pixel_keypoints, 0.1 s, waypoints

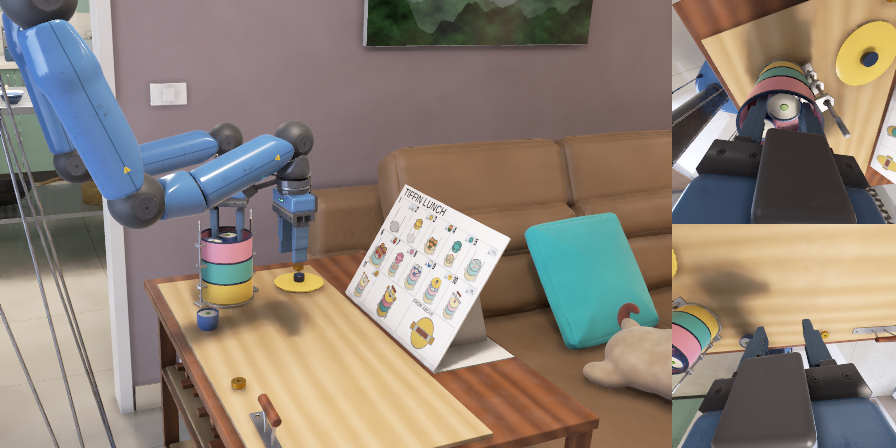R -85 53 1528, -3 95 31, 47 29 -84, 51. L -251 24 1790, -3 95 31, 100 4 -3, 47. Base. Camera 1539, 3 -95 -31

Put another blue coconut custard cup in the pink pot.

R457452500449530500464547500 L391439501408516500376514500 B500500500
